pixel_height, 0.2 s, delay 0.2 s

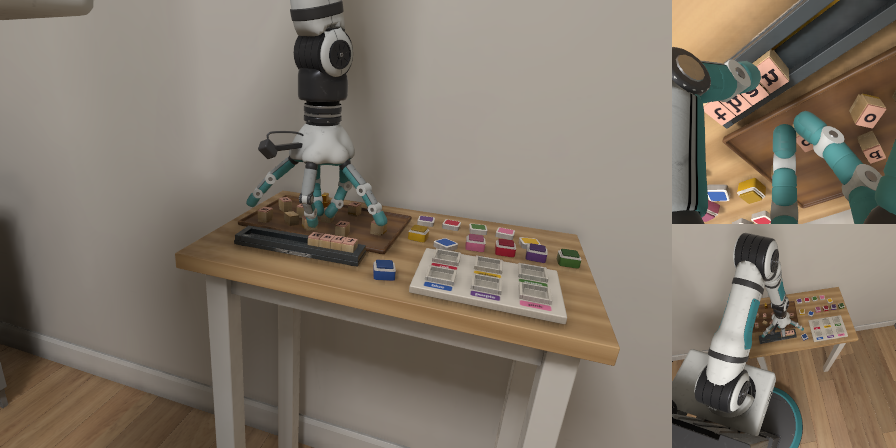R -13 257 732, 2 100 2, 33 -3 94, 31, tips 0 -39 146, 112 -36 129, 9 13 147, -9 13 147, -112 -36 129. Base. Camera 328, 2 36 93, 100 -4 0

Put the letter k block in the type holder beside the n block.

R341190080498508501501t500500500i500500501m499501500r500500500l500500501 B500500500
